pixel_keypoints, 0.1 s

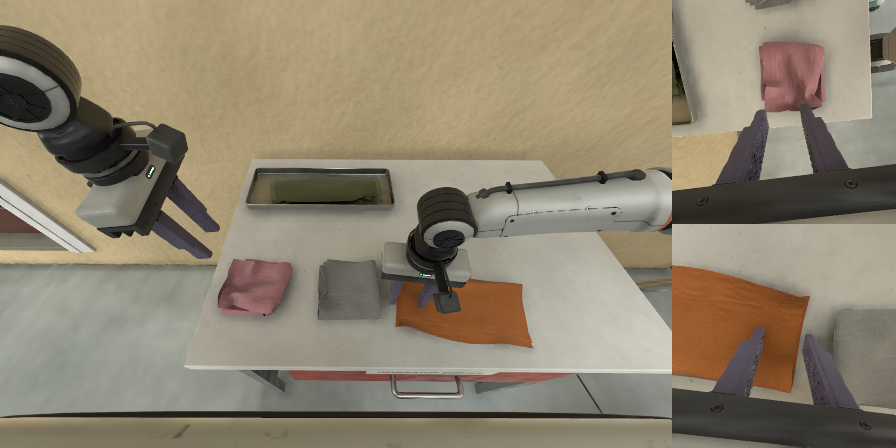R 146 153 526, 4 62 78, -99 -9 12, 46. L -213 24 421, 14 54 83, 1 84 -54, 38. Base. Head 0 52. Camera 1329, 0 -62 -79

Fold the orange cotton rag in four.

R583571512 E500501
